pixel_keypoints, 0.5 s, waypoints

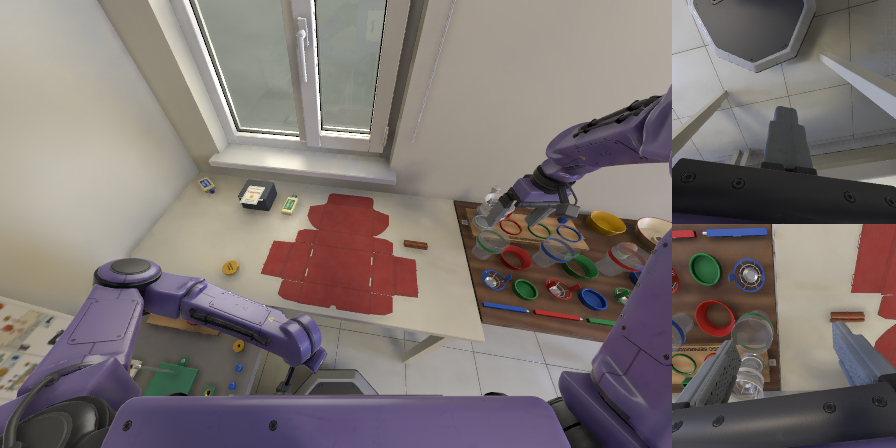R 455 -10 581, 0 62 78, -100 0 0, 94. L -72 360 603, 2 64 77, -84 -41 35, 0. Base. Head 0 52. Camera 724, 0 -62 -78

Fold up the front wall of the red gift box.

R707441500 L465656524470643553477645562 E500500
